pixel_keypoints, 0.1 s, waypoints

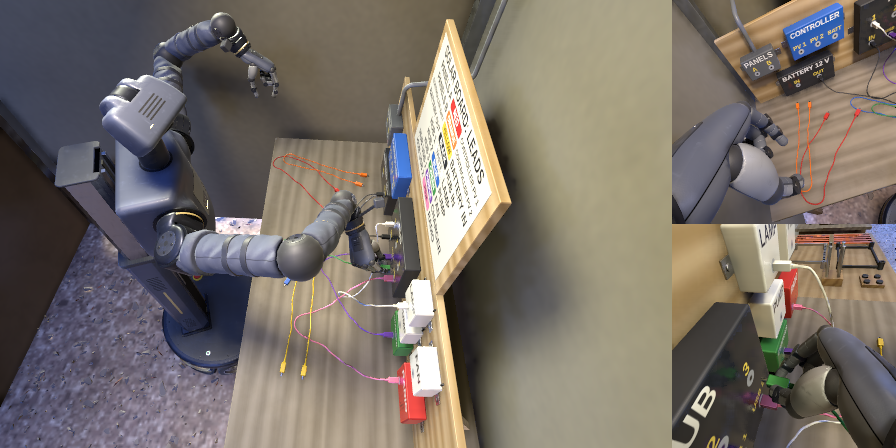R 139 122 1046, 60 50 62, -11 82 -56, 1, tips 16 36 124, 17 59 126, 7 45 62, -10 44 56, -22 42 51. L -233 -431 1191, -2 75 66, -100 3 -7, 24, tips 16 -20 125, 15 -74 126, 6 -43 74, -10 -40 66, -22 -39 59. Base. Camera 1116, 5 -56 -83

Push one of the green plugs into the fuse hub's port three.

R523533500547558498546564502t501513496i501485495m500500500r500500500l501499501 L425247499421304499438304500t500500500i500499500m500500500r500500500l501500499 B500500500
